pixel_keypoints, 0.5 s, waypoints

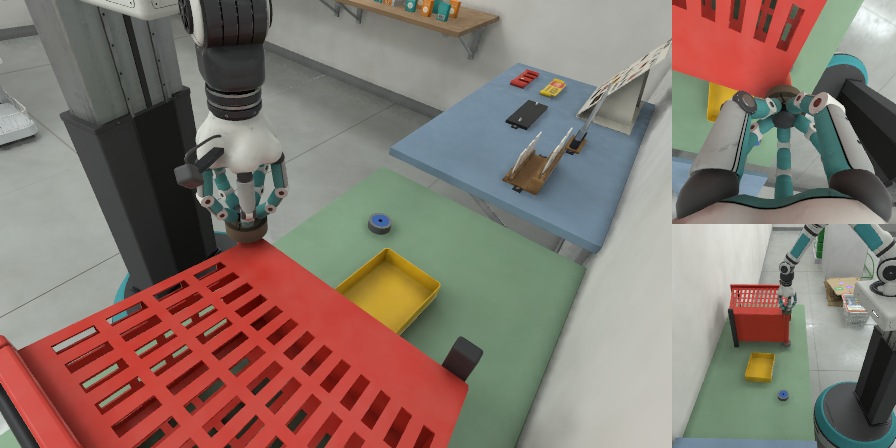R -128 -22 528, -9 73 67, -30 -66 69, 22, tips 0 -19 146, 18 -6 146, 11 15 146, -12 15 146, -19 -6 146. Base. Camera 658, 9 -73 -67

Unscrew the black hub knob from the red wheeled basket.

R402360498409491494408460502t500498500i501500500m501502500r499501500l499500500 B500500500
